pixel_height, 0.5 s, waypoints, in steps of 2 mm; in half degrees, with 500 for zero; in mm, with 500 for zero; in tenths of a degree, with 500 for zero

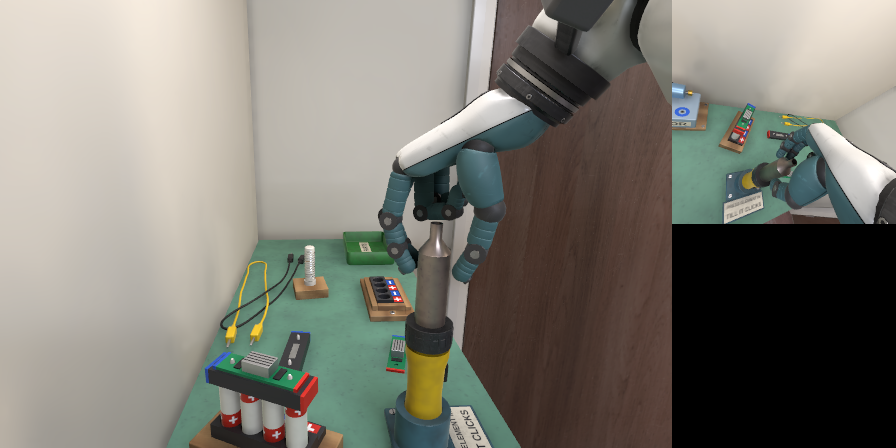R 83 117 312, 0 100 -1, -82 1 57, 29, tips 15 25 124, 24 68 125, 6 69 125, -10 41 65, -21 40 59. Base. Camera 1103, 0 27 96, 100 -1 0

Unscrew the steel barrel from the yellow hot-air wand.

R435261493501539500477t500506500i500493500m501494500r500499501l501499500 B500500500
